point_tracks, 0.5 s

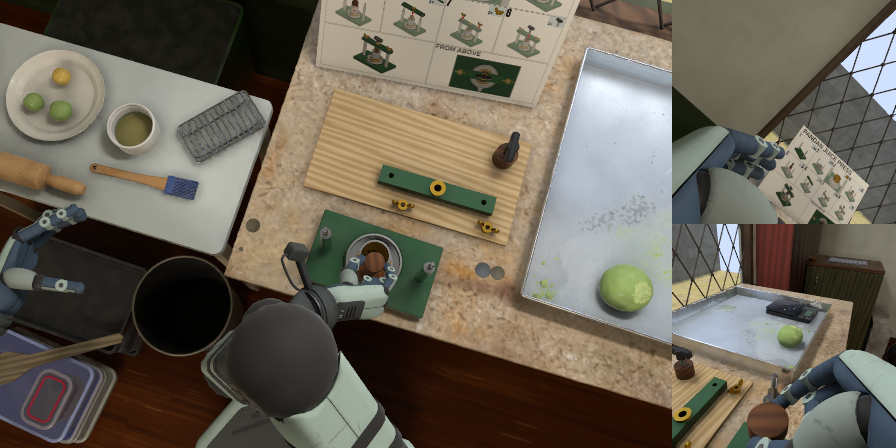R 54 59 897, 23 -49 84, 95 30 -8, 14, tips 13 21 104, 13 58 105, 5 38 53, -8 36 47. L -318 30 755, 98 -20 0, 19 92 -33, 81, tips 13 10 103, 18 -89 104, 3 -89 105, -11 -90 102. Base. Camera 1093, 0 -22 -98
0: (355.9, 315.5, 0.796)
1: (361.2, 260.7, 0.898)
2: (383.8, 267.9, 0.895)
3: (0.013, 0.021, 0.104)
4: (0.013, 0.058, 0.105)
5: (0.005, 0.038, 0.053)
6: (-0.008, 0.036, 0.047)
10: (-23.8, 267.8, 0.756)
11: (75.0, 287.8, 0.738)
12: (71.1, 210.1, 0.772)
13: (0.013, 0.010, 0.103)
14: (0.018, -0.089, 0.104)
15: (0.003, -0.089, 0.105)
16: (-0.011, -0.090, 0.102)
base: (0.000, 0.000, 0.000)

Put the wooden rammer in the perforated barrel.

0: (357.3, 309.9, 0.798)
1: (367.1, 257.4, 0.900)
2: (380.3, 261.6, 0.898)
3: (0.014, 0.035, 0.101)
4: (0.015, 0.044, 0.101)
10: (-23.9, 268.0, 0.755)
11: (74.9, 288.0, 0.738)
12: (71.0, 210.2, 0.772)
